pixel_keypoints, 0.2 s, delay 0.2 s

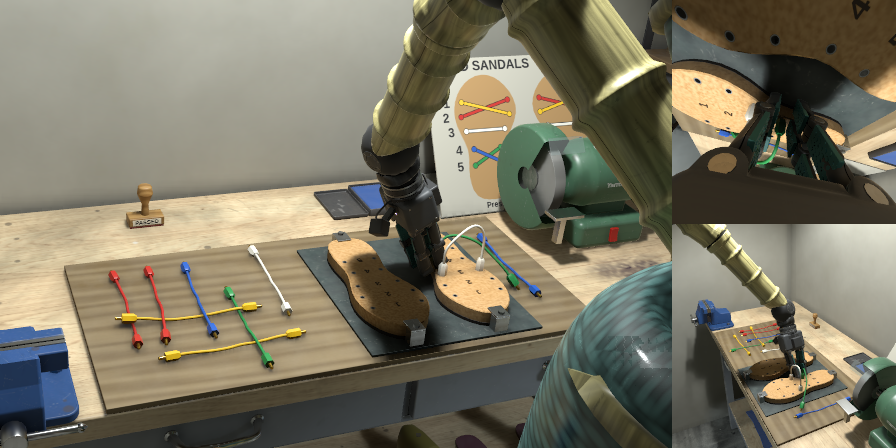R 148 53 1564, 29 73 61, -48 -45 76, 19. Camera 1652, 8 -89 -46

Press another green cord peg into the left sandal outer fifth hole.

R569440491595533490582517491
